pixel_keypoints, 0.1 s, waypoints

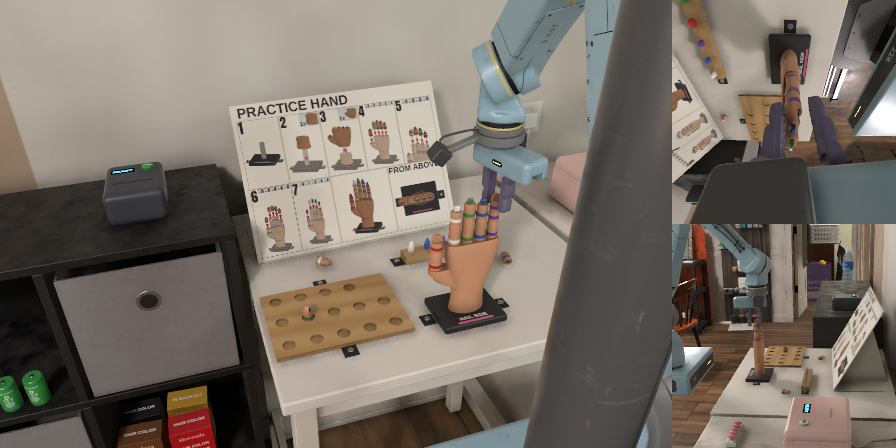R 232 -42 835, 4 85 52, 50 44 -75, 23. Base. Camera 608, -3 -86 -51

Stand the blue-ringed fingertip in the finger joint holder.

R666302485 B500501500
